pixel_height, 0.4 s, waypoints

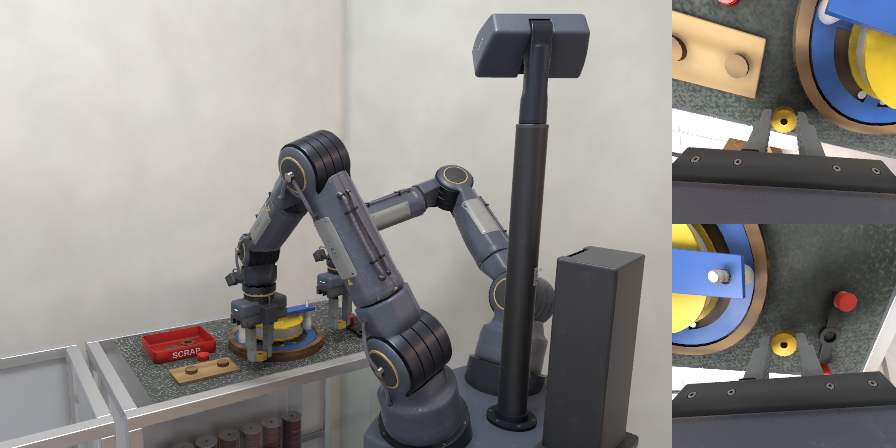R 16 466 1290, 0 100 0, 74 0 68, 28. L -153 480 1130, 0 100 0, 73 0 68, 28. Base. Camera 516, 0 18 98, 100 -1 0

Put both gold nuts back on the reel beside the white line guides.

R329304089500408500472 L253333068500408500472 B500500500
